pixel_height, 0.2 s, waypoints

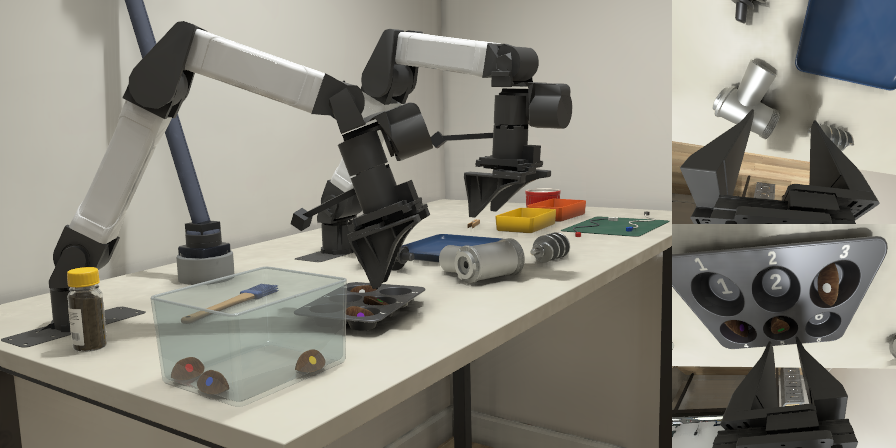R 47 246 1058, 31 94 -12, 33 1 94, 30. L 247 192 1319, -5 100 3, 62 1 78, 75. Camera 301, -1 16 99, 100 5 0

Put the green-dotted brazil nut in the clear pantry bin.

R376287041500498500500 L483207109
